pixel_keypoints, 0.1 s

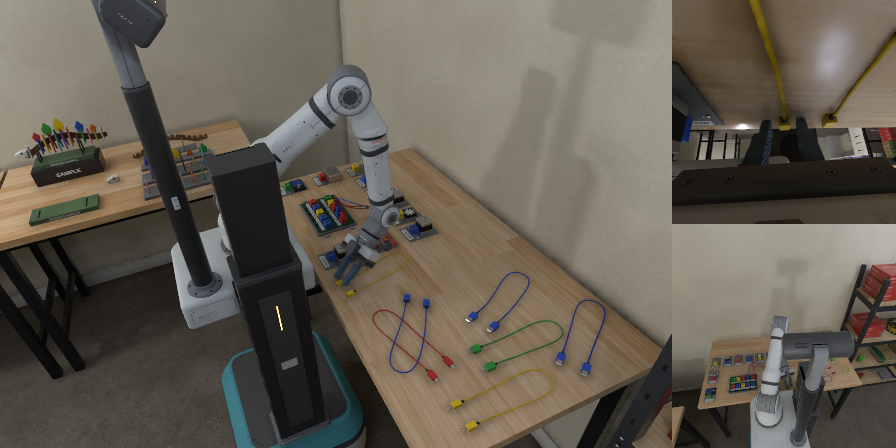R 18 157 1283, -53 84 12, 57 46 -68, 28. Base. Camera 910, -7 -80 -60

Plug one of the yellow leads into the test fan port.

R527528500504576493507582507 B500500500
